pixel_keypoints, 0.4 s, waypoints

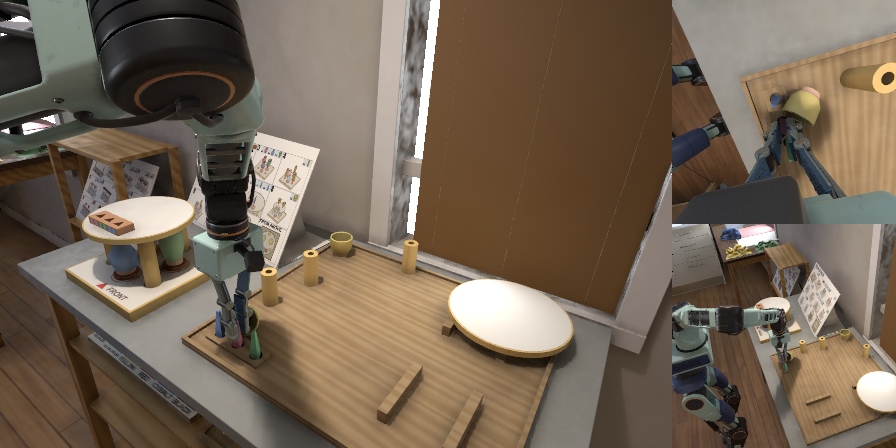R -173 176 737, -3 90 43, 59 -33 74, 11. Base. Camera 539, 2 -90 -44

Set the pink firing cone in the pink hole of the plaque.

R375471462378573470387566460 B500500500
